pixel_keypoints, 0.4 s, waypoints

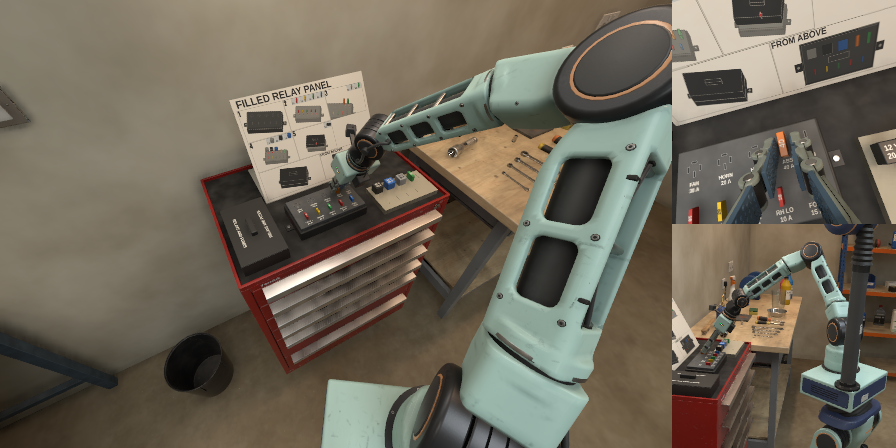R 6 -112 805, -26 20 94, 87 -37 32, 18. Camera 609, 0 -65 -76

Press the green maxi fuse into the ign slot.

R514413489496441490507435491
